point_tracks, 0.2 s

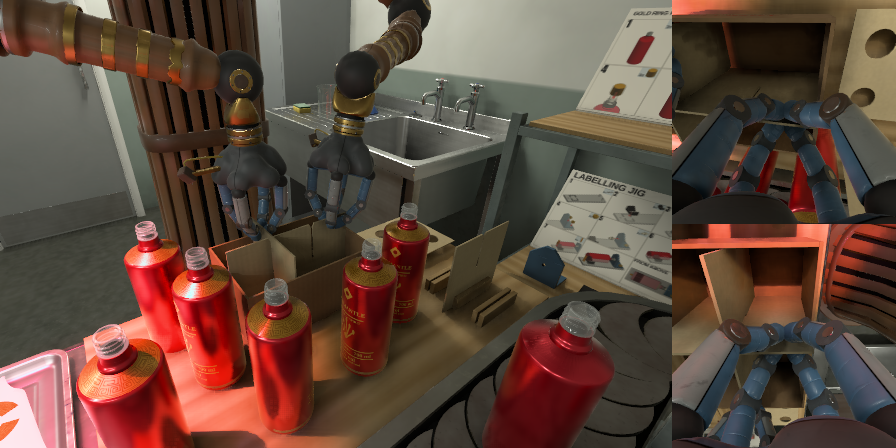R -156 12 699, 1 87 50, 16 -49 85, 4, tips 0 -11 178, 12 0 178, 0 12 178, -12 1 178. L -8 -8 732, -17 91 37, 14 -35 93, 2, tips 0 11 176, 10 0 176, -1 -11 175, -10 -1 176. Base. Camera 519, 1 -87 -49
0: (249.4, 172.7, 0.639)
1: (255.0, 232.2, 0.689)
2: (259.2, 226.1, 0.709)
3: (0.000, -0.011, 0.178)
4: (0.012, 0.000, 0.178)
5: (0.000, 0.012, 0.178)
6: (-0.012, 0.001, 0.178)
10: (341.1, 162.9, 0.688)
11: (332.0, 217.2, 0.743)
12: (330.4, 220.8, 0.722)
13: (0.000, 0.011, 0.176)
14: (0.010, 0.000, 0.176)
15: (-0.001, -0.011, 0.175)
16: (-0.010, -0.001, 0.176)
base: (0.000, 0.000, 0.000)

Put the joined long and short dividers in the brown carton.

0: (249.6, 175.5, 0.642)
1: (255.7, 234.0, 0.693)
2: (259.2, 228.8, 0.710)
3: (0.003, 0.004, 0.168)
4: (-0.005, 0.003, 0.167)
5: (0.002, -0.010, 0.163)
6: (0.007, -0.002, 0.166)
10: (341.1, 162.9, 0.688)
11: (331.8, 217.4, 0.742)
12: (330.4, 220.6, 0.723)
13: (-0.003, -0.008, 0.163)
14: (-0.019, -0.014, 0.153)
15: (0.004, 0.021, 0.149)
16: (0.024, 0.010, 0.147)
